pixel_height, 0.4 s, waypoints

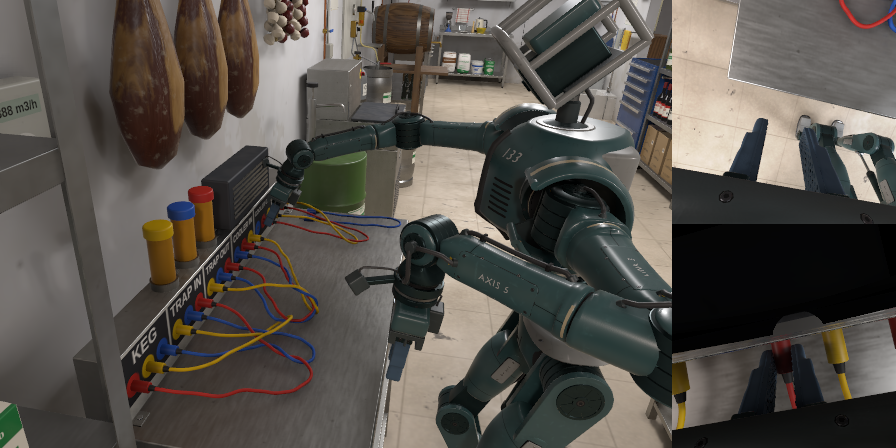R -162 581 1288, -39 92 7, 19 1 98, 16. L 103 505 615, -14 99 3, 18 0 98, 32. Base. Camera 647, 1 42 91, 100 -3 0

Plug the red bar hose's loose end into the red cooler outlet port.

R269218067499500500484 L395362142 B500500500
